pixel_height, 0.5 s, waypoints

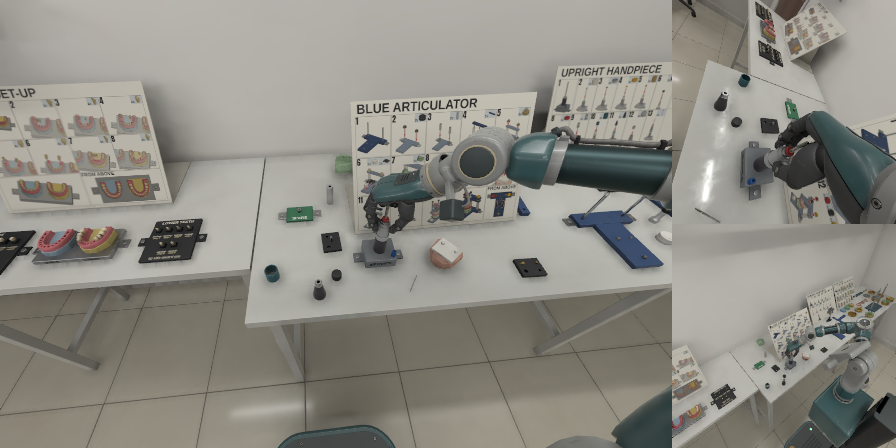R 96 409 352, -5 100 2, -91 -5 41, 16, tips 14 30 124, 24 61 125, 6 60 125, -10 42 56, -22 42 51. Base. Head -6 49. Camera 519, 0 75 66, 100 0 0

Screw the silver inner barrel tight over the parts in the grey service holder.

R383226110499570500486t502513497i498492497m500492497r500500500l500500500 B500500500
